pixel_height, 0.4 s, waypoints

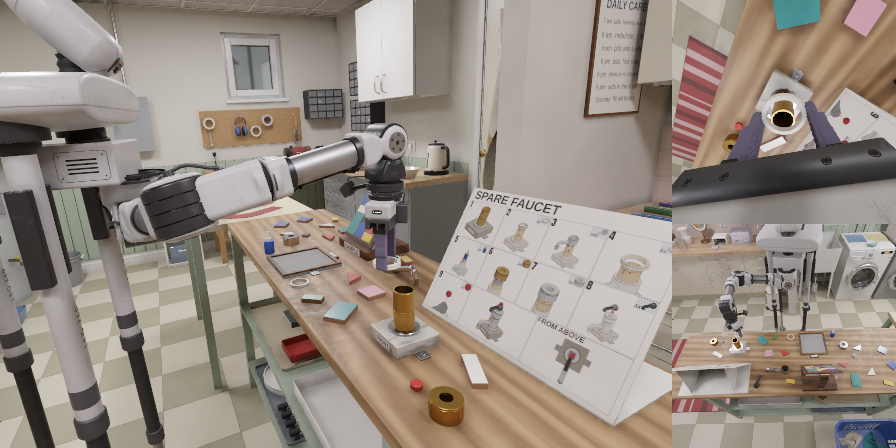R 83 270 713, -1 100 0, 38 0 92, 52. Base. Camera 439, -1 26 96, 100 6 0

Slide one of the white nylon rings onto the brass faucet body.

R392267156499501500490 B500500500
